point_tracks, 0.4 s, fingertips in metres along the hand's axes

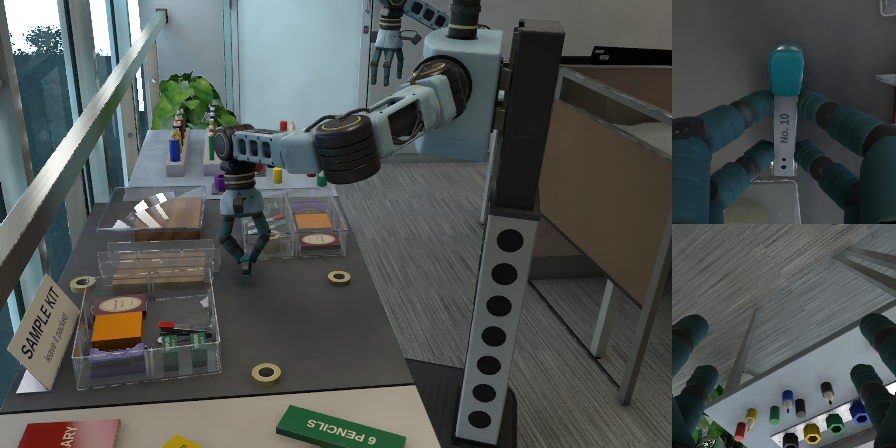R 144 -417 1826, -3 91 42, -41 37 -83, 90, tips 19 -53 131, 19 53 131, -19 53 131, -19 -53 131. L -176 59 1275, 7 97 23, -100 8 -4, 9, tips 19 13 131, 19 -12 131, -19 -12 131, -19 13 131. Base. Camera 1451, 4 -91 -42
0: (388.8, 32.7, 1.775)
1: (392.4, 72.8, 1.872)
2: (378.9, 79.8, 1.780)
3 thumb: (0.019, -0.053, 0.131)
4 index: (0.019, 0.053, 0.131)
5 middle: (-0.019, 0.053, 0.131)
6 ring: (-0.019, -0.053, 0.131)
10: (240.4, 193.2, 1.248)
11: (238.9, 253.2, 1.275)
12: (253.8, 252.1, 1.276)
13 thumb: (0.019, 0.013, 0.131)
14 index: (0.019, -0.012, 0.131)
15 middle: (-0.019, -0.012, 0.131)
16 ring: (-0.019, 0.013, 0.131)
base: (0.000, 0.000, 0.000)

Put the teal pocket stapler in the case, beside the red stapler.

6 ring: (-0.019, -0.054, 0.131)
10: (233.9, 162.5, 1.196)
11: (233.5, 225.1, 1.225)
12: (243.7, 225.0, 1.223)
13 thumb: (0.019, 0.004, 0.127)
14 index: (0.019, 0.003, 0.124)
15 middle: (-0.019, 0.003, 0.124)
16 ring: (-0.019, -0.003, 0.123)
base: (0.000, 0.000, 0.001)
